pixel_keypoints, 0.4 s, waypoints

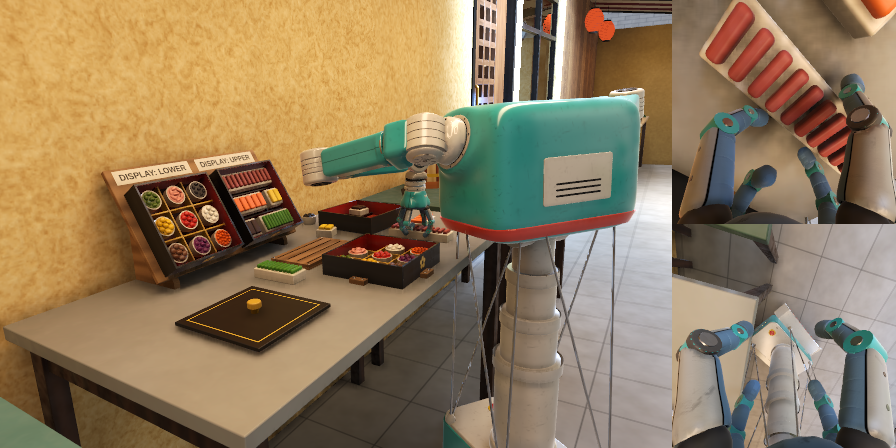R 624 -117 1593, 5 97 24, 45 20 -87, 80, tips 0 -47 123, 47 0 123, 0 46 123, -46 0 123. L 234 24 1454, 5 97 24, 55 -22 80, 80, tips 0 74 123, 29 0 123, 0 -19 91, -30 0 123. Base. Camera 1188, -4 -97 -24

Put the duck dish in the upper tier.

R693389500680442498702448503t500500500i500500500m500500500r501500500 L577453501584507498572518503t500500500i500500500m500500500r500500500 B500500500
